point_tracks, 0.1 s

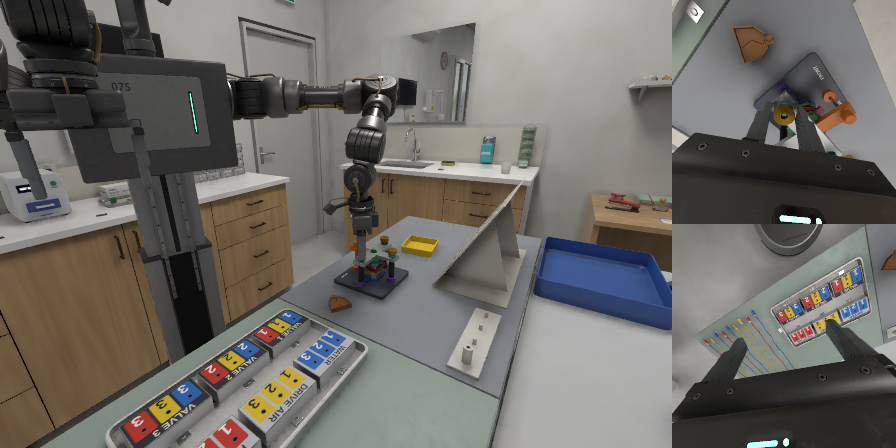R -340 -58 428, 3 94 33, 80 -22 55, 110. L 69 78 830, 3 94 33, 1 -33 94, 34. Camera 465, -3 -94 -33
0: (68.2, 89.8, 0.388)
1: (33.2, 189.2, 0.392)
2: (148.0, 175.9, 0.464)
10: (359.9, 209.6, 0.790)
11: (359.5, 247.3, 0.855)
12: (360.8, 255.6, 0.804)

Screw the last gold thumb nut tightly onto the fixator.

0: (68.2, 89.7, 0.388)
1: (33.3, 189.1, 0.392)
2: (148.0, 175.8, 0.464)
10: (360.1, 208.9, 0.789)
11: (355.7, 247.1, 0.853)
12: (365.0, 254.5, 0.806)
